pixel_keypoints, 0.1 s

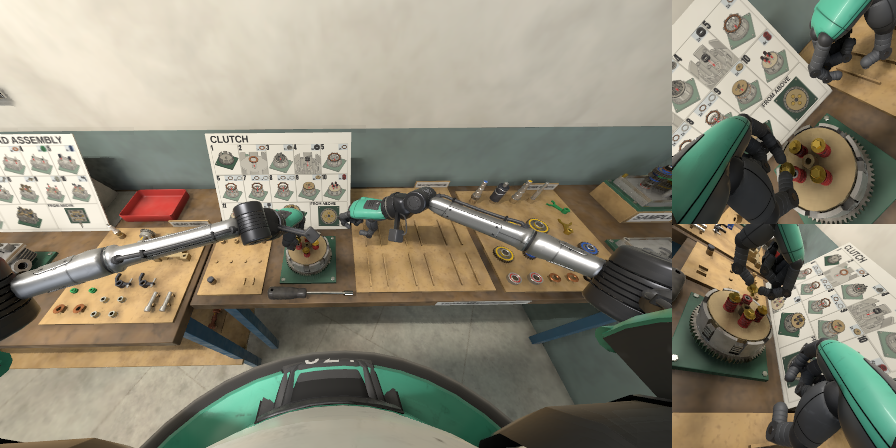R 54 21 653, -16 56 81, -89 -43 12, 14, tips 17 26 106, 17 68 108, 6 43 74, -10 40 66, -21 39 60. L -105 44 607, 1 62 78, -25 76 -60, 3, tips 18 -34 106, 19 -59 108, 7 -45 65, -10 -42 58, -21 -41 52. Base. Head -3 51. Camera 595, 0 -62 -78

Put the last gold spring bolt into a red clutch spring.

R528471500521512500513506499t500500500i500500500m500500500r500500500l500500500 L452478501459526504461519496t500498498i500504497m500500500r500500500l500500500 B500500500 E500499
